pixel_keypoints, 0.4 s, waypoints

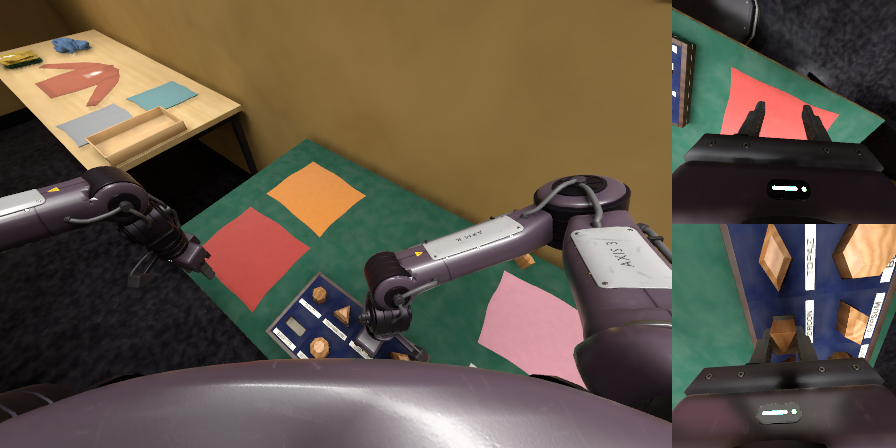R 91 278 590, 0 58 82, -63 63 -45, 31. L -348 120 605, 0 58 81, -95 -24 17, 53. Base. Head 0 54. Camera 1506, 0 -58 -82

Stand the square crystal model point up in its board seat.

R543649504541655499531678504 L338533500 B500500500 E499500
